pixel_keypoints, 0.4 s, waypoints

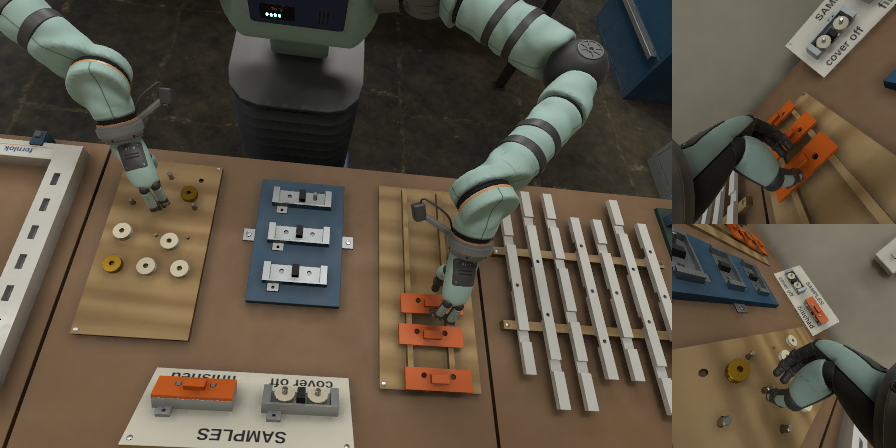R -309 -51 689, -10 43 90, 35 86 -37, 17, tips 13 25 105, 20 54 105, 5 54 105. L 169 125 658, -12 43 90, 2 -90 43, 26, tips 12 -20 104, 20 -58 105, 5 -59 106. Camera 677, 11 -43 -90

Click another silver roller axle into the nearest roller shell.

R297397503321446501323468504t500500500i500500500m500500500 L629578501598589502600634499t500500500i500500500m500500500
